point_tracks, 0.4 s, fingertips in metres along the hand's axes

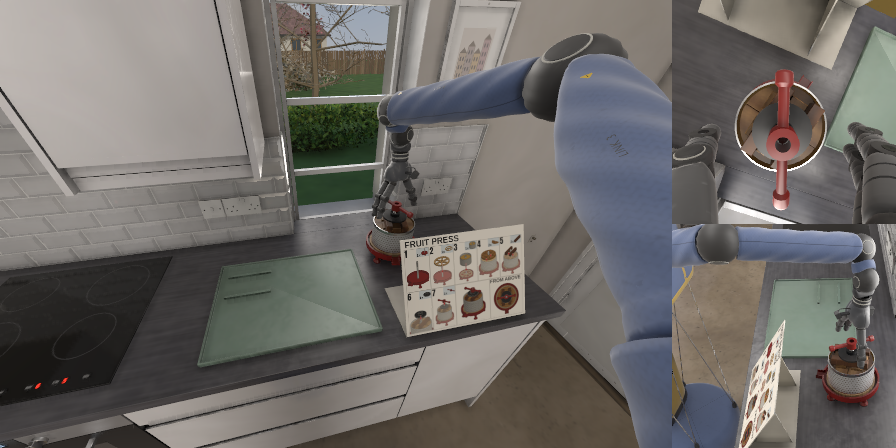R 231 -66 930, 5 89 46, -87 26 -41, 152, tips 0 -93 177, 15 91 178, -15 90 178. Base. Camera 1624, 0 -81 -58
0: (397.3, 175.3, 0.874)
1: (411.7, 200.7, 0.965)
2: (377.2, 211.2, 0.894)
3 thumb: (0.000, -0.093, 0.177)
4 index: (0.015, 0.091, 0.178)
5 middle: (-0.015, 0.090, 0.178)
base: (0.000, 0.000, 0.000)

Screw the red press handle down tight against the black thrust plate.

0: (396.7, 180.9, 0.806)
1: (410.1, 205.9, 0.907)
2: (373.0, 218.3, 0.837)
3 thumb: (0.000, -0.092, 0.177)
4 index: (0.015, 0.090, 0.178)
